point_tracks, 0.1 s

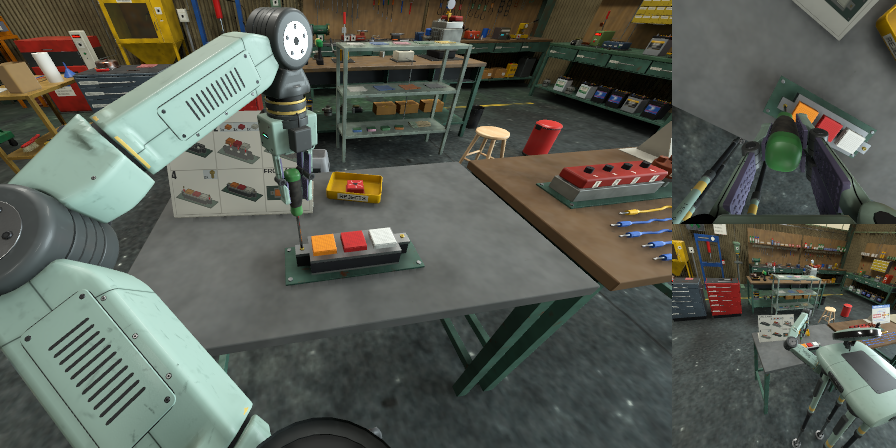R -82 -65 513, -2 77 64, 79 -38 48, 29. Base. Head -7 40. Camera 496, 0 -77 -64
0: (287.6, 129.4, 0.436)
1: (282.7, 194.2, 0.501)
2: (304.0, 186.3, 0.524)
base: (0.000, 0.000, 0.000)
head: (-0.115, 0.700)

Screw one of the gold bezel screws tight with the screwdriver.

0: (289.1, 131.2, 0.438)
1: (282.5, 191.8, 0.512)
2: (306.0, 190.9, 0.517)
